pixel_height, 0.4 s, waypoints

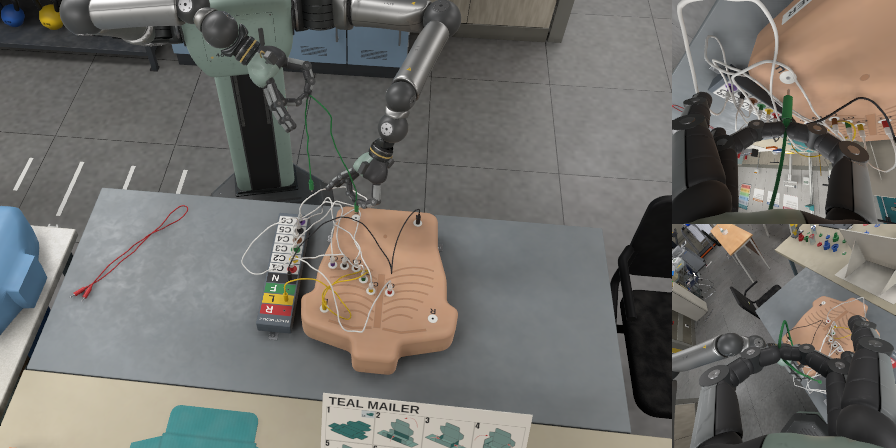R -82 1024 1101, 78 54 -32, -56 35 -75, 0, tips 0 -12 130, 23 78 145, 0 2 132, -23 78 145. L 24 1411 1109, -41 84 -36, 68 2 -73, 1, tips 0 12 129, 23 -85 142, 0 -7 131, -23 -79 144. Base. Camera 1571, -2 81 59, 100 2 0

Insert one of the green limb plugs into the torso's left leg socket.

R307101533500500500500t500507496i500500500m500489492r500500500 L354204148500500500499t500487491i500504502m500520485r500502501 B500500500
